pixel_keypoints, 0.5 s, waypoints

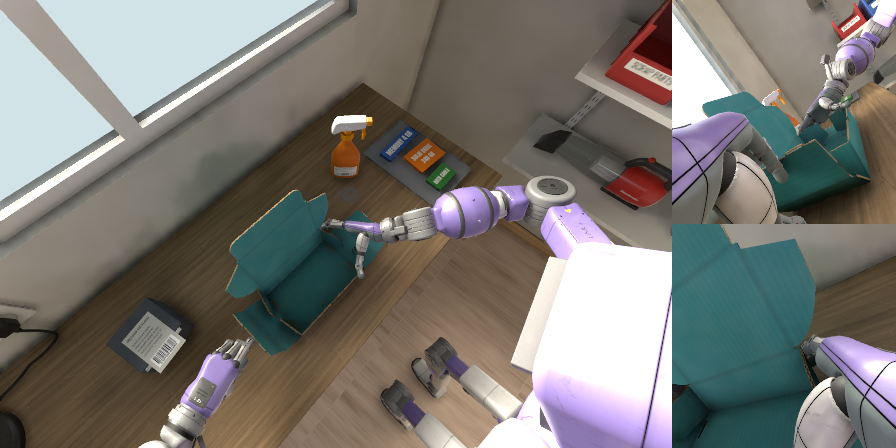R -2 82 762, -62 77 16, -67 -63 40, 96, tips 22 -37 106, 22 132 106, 4 134 109, -15 140 100. L -188 271 636, 23 -13 96, -37 91 21, 22, tips 15 -21 124, 15 -73 126, 6 -44 74, -10 -41 66. Base. Camera 1577, 1 -40 -92

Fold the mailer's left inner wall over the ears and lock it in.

R528493505514570507484524504t486503501i501498501m500500500r500500500 L403705535433661527439635515t499500501i500500500m500500500r500500500 B500500500
